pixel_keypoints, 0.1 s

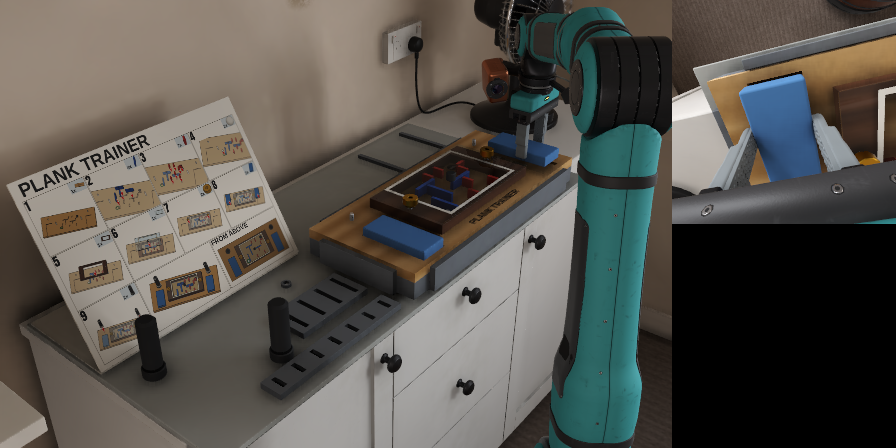R 387 -155 1624, 3 86 50, -65 40 -65, 57. Camera 792, -3 -86 -50

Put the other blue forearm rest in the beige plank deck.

R696303502699378500683395504
